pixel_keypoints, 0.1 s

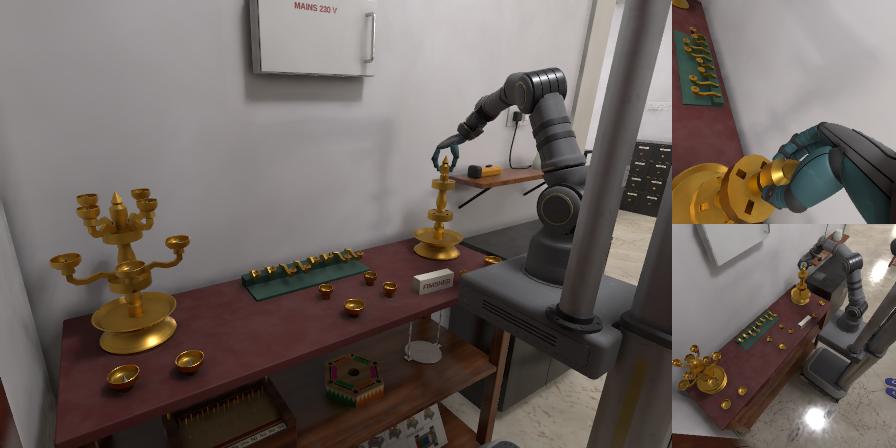R 353 -182 1266, -1 95 33, -90 -16 42, 25, tips 12 20 104, 20 57 106, 5 58 105. Base. Camera 523, 1 -95 -32

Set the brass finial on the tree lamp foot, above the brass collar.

R611360501610417498604414503t502519495i499490497m499491497 B500500500
